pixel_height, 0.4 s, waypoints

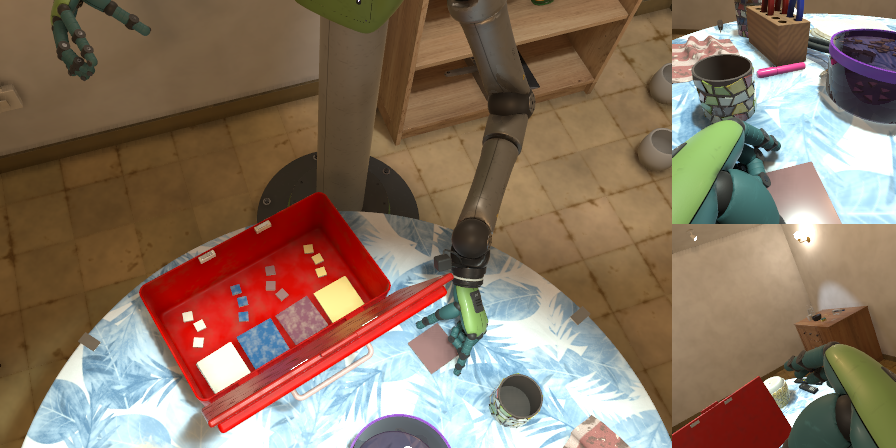R -292 782 713, 75 37 -56, -47 -30 -83, 96, tips 15 -12 123, 21 106 124, 4 106 125, -13 107 122, -28 104 102. L 247 1290 432, -50 79 -36, -58 1 82, 69, tips 15 10 124, 15 -103 125, 6 -44 74, -10 -40 66, -22 -39 59. Camera 1310, 3 88 48, 100 -4 0

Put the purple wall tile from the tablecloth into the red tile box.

L438348008t500500500i500499499m500500500r500500500l500500500
